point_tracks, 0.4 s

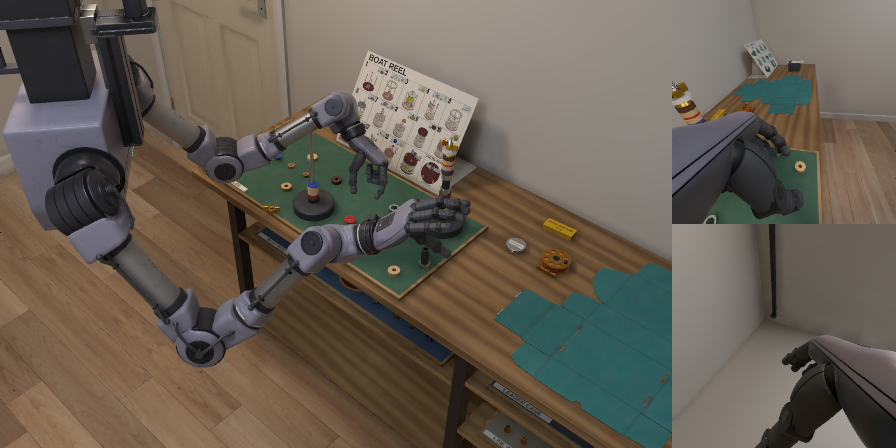R 209 12 1314, 95 29 -7, 16 -70 -70, 96, tips 15 -12 123, 26 105 124, 5 106 125, -16 106 122, -40 102 103. L 76 -82 1850, -17 96 23, -96 -21 19, 28, tips 15 -17 124, 23 -76 126, 5 -43 74, -11 -40 66, -27 -37 59. Base. Camera 1369, -1 -75 -66
0: (387.8, 210.0, 1.323)
1: (444.0, 251.4, 1.354)
2: (461.6, 206.2, 1.273)
3: (0.015, -0.012, 0.123)
4: (0.026, 0.105, 0.124)
5: (0.005, 0.106, 0.125)
6: (-0.016, 0.106, 0.122)
7: (-0.040, 0.102, 0.103)
10: (374.1, 143.3, 1.823)
11: (356.2, 188.5, 1.855)
12: (374.7, 192.4, 1.846)
13: (0.015, -0.017, 0.124)
14: (0.023, -0.076, 0.126)
15: (0.005, -0.043, 0.074)
16: (-0.011, -0.040, 0.066)
17: (-0.027, -0.037, 0.059)
base: (0.000, 0.000, 0.000)

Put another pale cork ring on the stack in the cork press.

0: (387.9, 210.3, 1.322)
1: (444.1, 251.6, 1.353)
2: (461.8, 206.4, 1.272)
10: (374.3, 143.6, 1.822)
11: (356.3, 188.7, 1.854)
12: (374.9, 192.7, 1.845)
13: (0.015, -0.016, 0.124)
14: (0.023, -0.076, 0.125)
15: (0.005, -0.044, 0.073)
17: (-0.027, -0.037, 0.058)
base: (0.047, -0.105, 0.132)
